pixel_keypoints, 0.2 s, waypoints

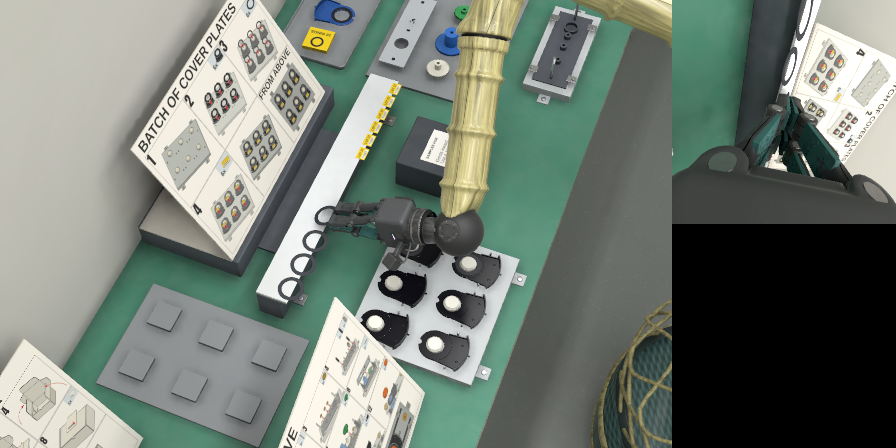R 11 -13 1941, -85 -11 51, -35 -62 -70, 0. Base. Camera 1716, -4 -54 -84

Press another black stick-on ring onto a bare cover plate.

R563499500507493500503483500 B500500500
